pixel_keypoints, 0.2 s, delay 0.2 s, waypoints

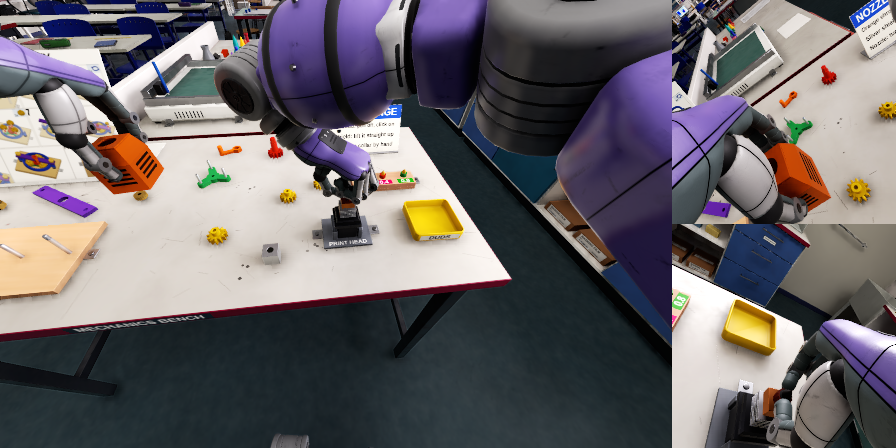R 22 -43 415, 9 67 73, 97 11 -21, 3, tips 18 33 106, 19 59 107, 7 43 71, -10 40 63. L -281 -87 304, 0 66 75, 12 74 -66, 45, tips 15 -18 124, 24 -78 125, 6 -78 125, -10 -44 55. Camera 378, 0 -66 -75

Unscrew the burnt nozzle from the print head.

R508370498507464498516463507t500509496i501491496m500500498r500500498 L197230499277416517296385483t501481496i498510498m500509498r500500500
